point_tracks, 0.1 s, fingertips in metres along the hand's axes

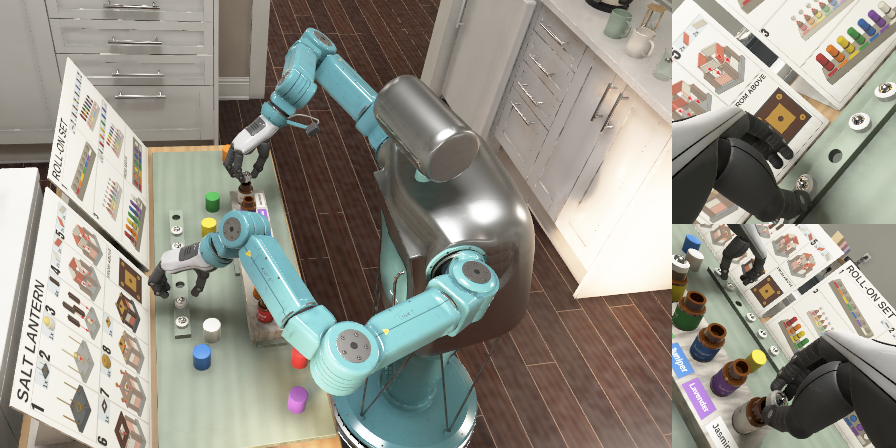R -199 -110 1352, -19 74 65, -82 24 -51, 16, tips 15 30 124, 21 60 125, 4 62 125. L -300 126 1174, -21 71 67, 98 12 17, 39, tips 15 -20 124, 22 -74 126, 4 -74 126. Base. Camera 996, 13 -72 -68
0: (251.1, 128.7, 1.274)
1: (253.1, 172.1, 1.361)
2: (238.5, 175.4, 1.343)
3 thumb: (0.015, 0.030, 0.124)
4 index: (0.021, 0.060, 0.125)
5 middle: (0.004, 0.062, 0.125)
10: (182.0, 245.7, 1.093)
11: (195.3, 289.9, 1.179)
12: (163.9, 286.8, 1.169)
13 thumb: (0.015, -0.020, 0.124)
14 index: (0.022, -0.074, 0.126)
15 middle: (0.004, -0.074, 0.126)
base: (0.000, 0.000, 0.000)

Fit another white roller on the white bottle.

0: (251.3, 132.0, 1.279)
1: (250.3, 175.8, 1.363)
2: (241.8, 177.7, 1.352)
3 thumb: (0.016, 0.045, 0.120)
4 index: (0.021, 0.052, 0.122)
5 middle: (0.005, 0.057, 0.123)
10: (182.0, 245.8, 1.093)
11: (195.2, 290.0, 1.179)
12: (164.0, 286.8, 1.169)
